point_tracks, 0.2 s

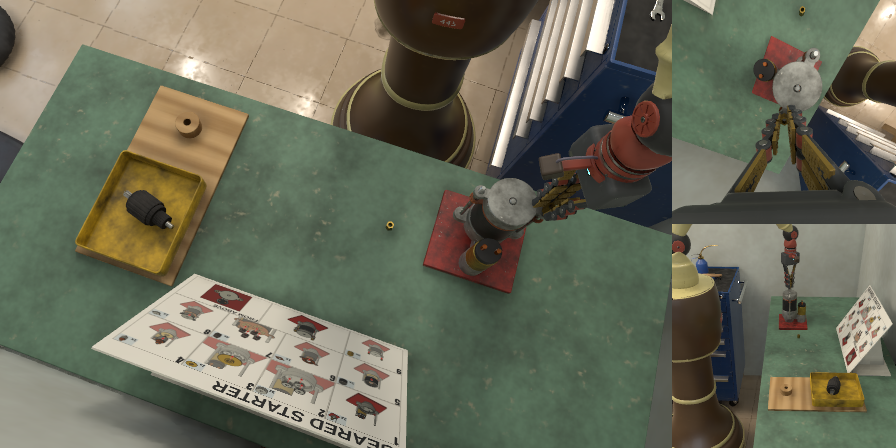R 330 -27 728, -2 28 96, -13 -95 28, 11. Base. Camera 1741, 1 -28 -96
0: (594.7, 175.2, 0.613)
1: (554.7, 214.6, 0.724)
2: (549.5, 195.6, 0.732)
base: (0.000, 0.000, 0.000)

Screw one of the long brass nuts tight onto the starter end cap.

0: (593.1, 175.7, 0.616)
1: (549.6, 211.2, 0.728)
2: (553.2, 199.8, 0.734)
